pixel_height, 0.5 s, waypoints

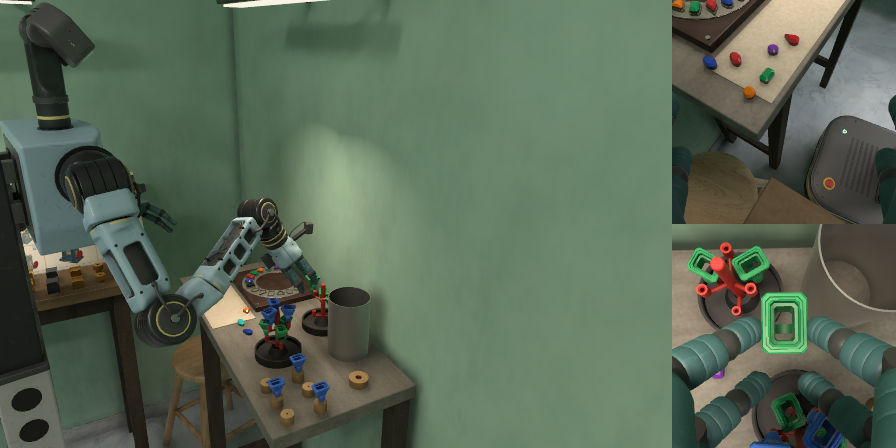R -65 565 1094, 45 86 22, 47 -1 -88, 22, tips 19 -19 131, 19 20 131, -19 16 130, -19 -16 130. L -548 584 1446, 68 59 -44, -51 -5 -86, 112, tips 19 66 131, 19 -66 131, -19 -66 131, -19 66 131. Base. Camera 741, 1 36 93, 100 -2 0

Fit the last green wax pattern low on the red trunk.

R305293106502499499485t500502500i500497500m500500500r500500500 L153230156500500500500 B500500500
